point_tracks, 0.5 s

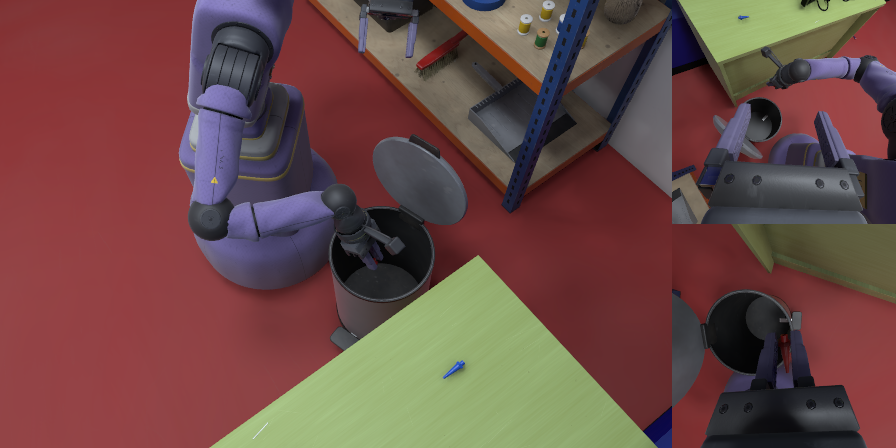R 75 70 1264, 39 61 69, -51 77 -39, 14. L 83 -291 1066, -9 99 12, -99 -8 -6, 68. Camera 1704, -6 -47 -88
0: (350.1, 220.9, 1.182)
1: (377.3, 251.8, 1.271)
2: (369.0, 265.3, 1.258)
10: (392.5, -28.3, 1.052)
11: (358.6, 44.1, 1.063)
12: (411.3, 49.5, 1.069)

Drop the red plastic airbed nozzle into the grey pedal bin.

0: (358.6, 218.8, 1.299)
1: (380.4, 247.2, 1.390)
2: (376.6, 254.9, 1.382)
10: (392.4, -28.3, 1.052)
11: (358.6, 44.1, 1.063)
12: (411.2, 49.5, 1.069)
